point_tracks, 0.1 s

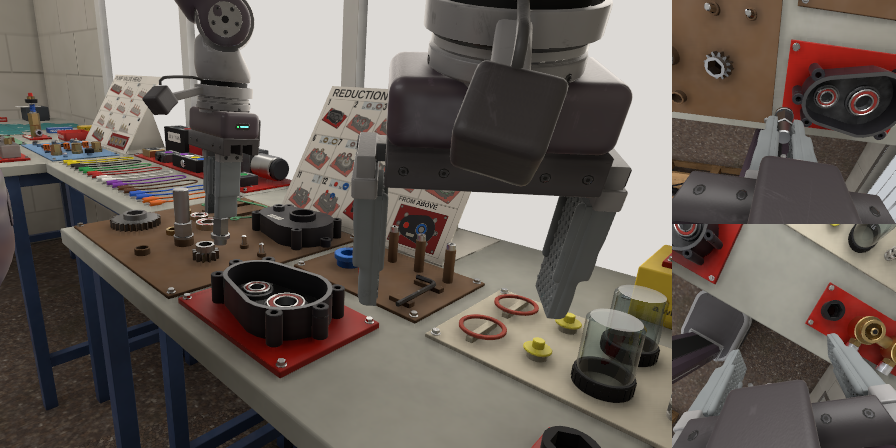R 72 33 273, 0 82 57, 99 6 -9, 94. L -151 -24 618, -9 96 27, 65 26 -71, 16. Base. Camera 1168, 3 -95 -30
0: (499.7, 71.6, 0.205)
1: (361.0, 273.4, 0.278)
2: (561.6, 286.5, 0.268)
10: (222.4, 111.1, 0.585)
11: (226.6, 208.1, 0.605)
12: (213.5, 201.6, 0.630)
base: (0.000, 0.000, 0.000)

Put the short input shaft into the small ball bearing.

0: (499.5, 71.4, 0.205)
1: (360.8, 273.1, 0.278)
2: (561.1, 286.3, 0.268)
10: (240.8, 118.5, 0.559)
11: (245.2, 217.8, 0.586)
12: (237.4, 214.0, 0.600)
